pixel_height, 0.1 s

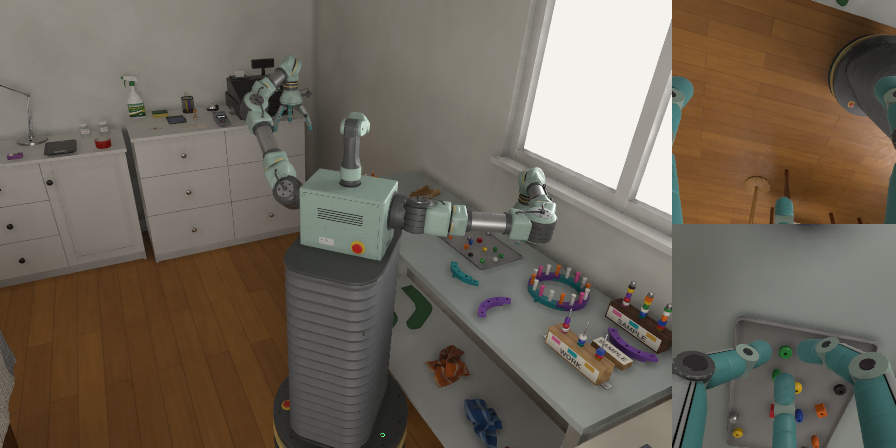R 696 929 1576, 0 100 0, -99 0 -11, 24, tips 0 -20 146, 18 10 147, -17 11 147. L -173 645 1998, 0 100 0, 94 0 -34, 142, tips 0 82 147, 71 -41 147, -71 -41 147. Base. Camera 1044, 1 49 87, 100 -2 0

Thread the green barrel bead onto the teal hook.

R504235091500485500501t500500500i500500500m500500500 L291124398 B500500500
